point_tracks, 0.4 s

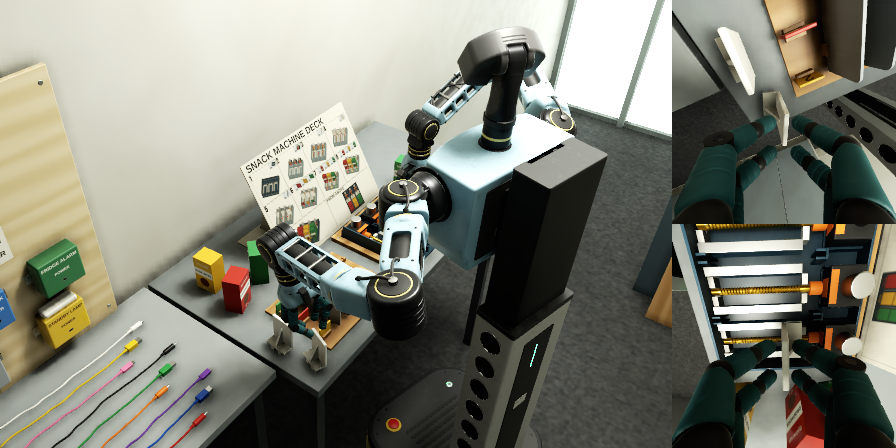R 216 -81 1781, -2 77 64, -79 -41 46, 16, tips 18 -16 131, 19 16 131, -19 16 131, -19 -16 131. L -52 214 1378, 27 79 55, 82 -49 29, 15, tips 19 15 131, 19 -16 131, -19 -15 131, -19 15 131. Base. Camera 1948, 1 -78 -63
0: (417.2, 157.6, 1.704)
1: (418.3, 196.1, 1.773)
2: (407.4, 191.1, 1.790)
3: (0.018, -0.016, 0.131)
4: (0.019, 0.016, 0.131)
5: (-0.019, 0.016, 0.131)
6: (-0.019, -0.016, 0.131)
10: (293.3, 281.2, 1.312)
11: (317.3, 318.4, 1.383)
12: (303.7, 327.0, 1.372)
13: (0.019, 0.015, 0.131)
14: (0.019, -0.016, 0.131)
15: (-0.019, -0.015, 0.131)
16: (-0.019, 0.015, 0.131)
base: (0.000, 0.000, 0.000)

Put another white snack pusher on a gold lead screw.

0: (424.6, 138.2, 1.686)
1: (425.2, 178.4, 1.753)
2: (414.6, 173.0, 1.772)
3: (0.018, -0.017, 0.131)
6: (-0.019, -0.017, 0.131)
10: (293.5, 281.2, 1.312)
11: (317.4, 318.4, 1.383)
12: (303.8, 327.0, 1.372)
13: (0.019, 0.015, 0.132)
15: (-0.019, -0.016, 0.131)
16: (-0.019, 0.016, 0.131)
